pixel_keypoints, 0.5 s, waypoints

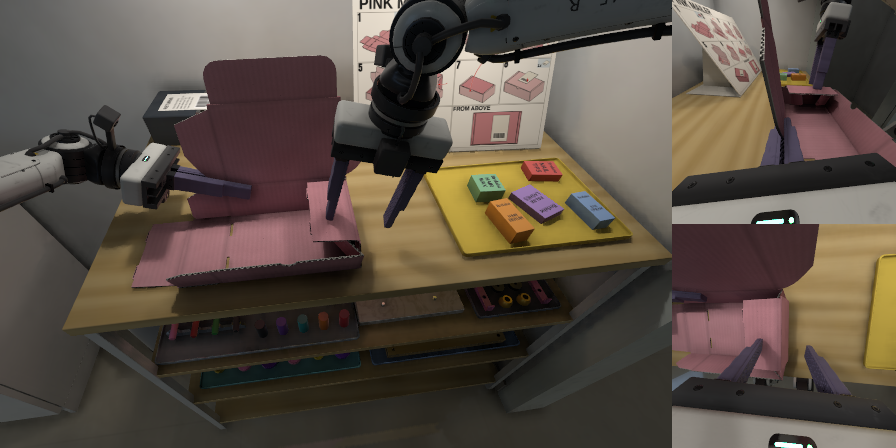R 37 -16 478, -18 60 78, 98 13 13, 79. L -158 -60 548, 95 15 26, 12 59 -80, 3. Head -8 48. Camera 422, 0 -67 -74

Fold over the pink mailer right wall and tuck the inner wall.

R563411493497485483555526459 L333428502407452506409444498 E500500
